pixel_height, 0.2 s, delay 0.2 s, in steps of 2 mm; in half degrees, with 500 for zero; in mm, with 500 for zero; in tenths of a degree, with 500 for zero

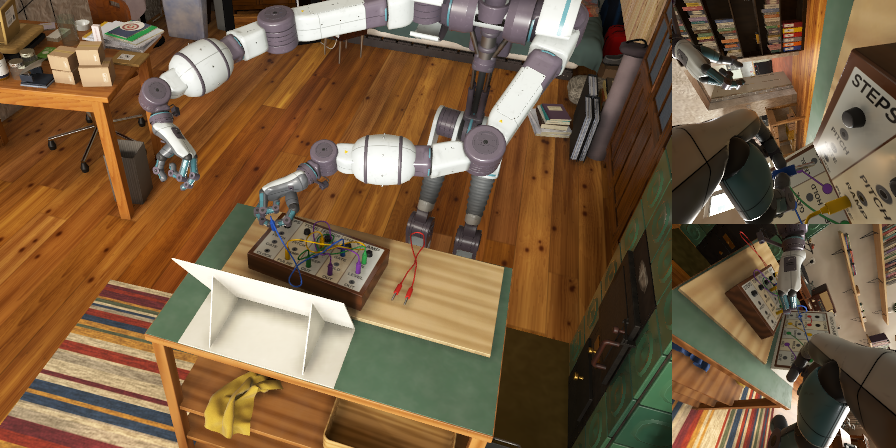R -421 1039 1347, -26 87 -43, 85 0 -52, 35, tips 23 20 140, 23 96 142, 9 54 93. L -131 1084 1228, -13 44 -89, 99 0 -14, 0, tips 24 -42 133, 27 -69 136, 9 -56 77. Base. Camera 2044, 3 66 75, 100 -4 0

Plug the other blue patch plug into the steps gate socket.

R172183502500500500501t500500500i500500500m500500500 L271225481t501490495i501509495m500500501 B500500500
